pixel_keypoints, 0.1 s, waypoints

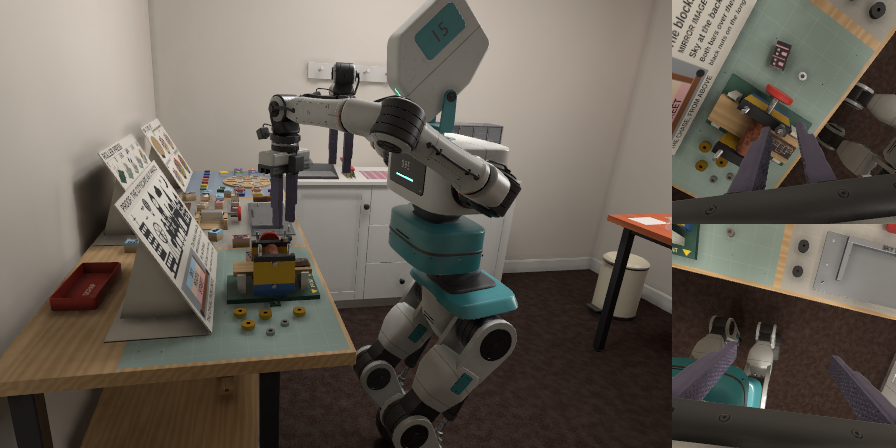R 9 -179 1346, -5 95 31, -29 -31 91, 128. L -126 -13 1081, -5 95 32, 58 -23 78, 34. Base. Camera 1327, 5 -95 -31

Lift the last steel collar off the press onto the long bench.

R504350500 L449420491456489491441496491 B500500500
